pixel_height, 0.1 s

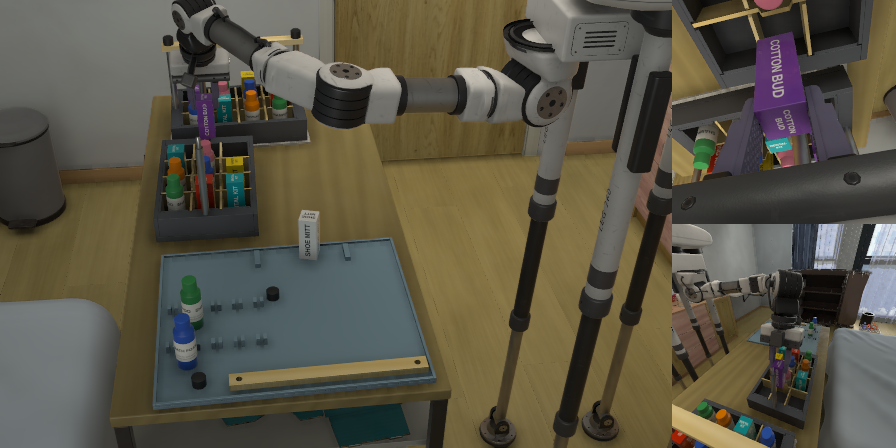R -264 786 1537, -3 96 29, -99 0 -12, 33. Base. Camera 959, 0 58 82, 100 0 0

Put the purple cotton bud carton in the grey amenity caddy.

R202108154500501501499 B500500500
